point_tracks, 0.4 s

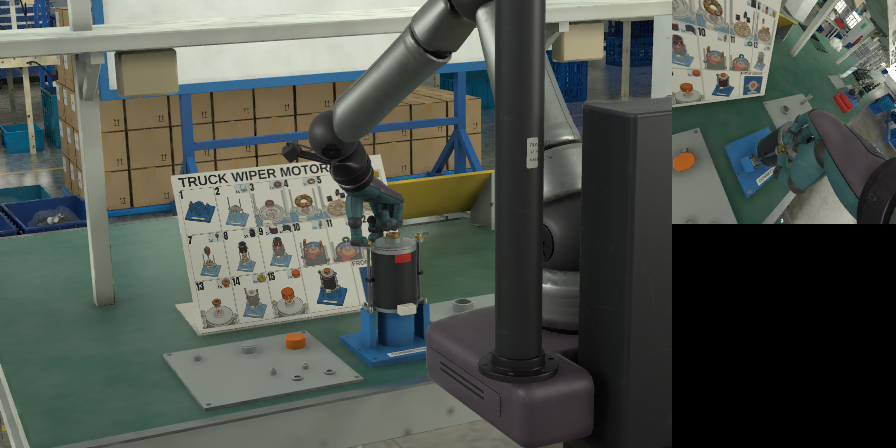R 55 37 1844, 4 97 26, 55 -24 80, 6, tips 17 32 106, 18 62 108, 7 43 72, -10 41 63, -22 40 57. Base. Camera 662, -3 -97 -24
0: (366.0, 174.1, 1.813)
1: (364.4, 247.3, 1.833)
2: (372.6, 243.4, 1.854)
3: (0.017, 0.032, 0.106)
4: (0.018, 0.062, 0.108)
5: (0.007, 0.043, 0.072)
6: (-0.010, 0.041, 0.063)
7: (-0.022, 0.040, 0.057)
base: (0.000, 0.000, 0.000)

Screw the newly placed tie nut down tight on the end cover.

0: (366.4, 172.0, 1.814)
1: (369.5, 245.3, 1.833)
2: (367.3, 241.1, 1.857)
3: (0.017, 0.032, 0.107)
5: (0.006, 0.043, 0.074)
6: (-0.010, 0.040, 0.065)
7: (-0.022, 0.040, 0.058)
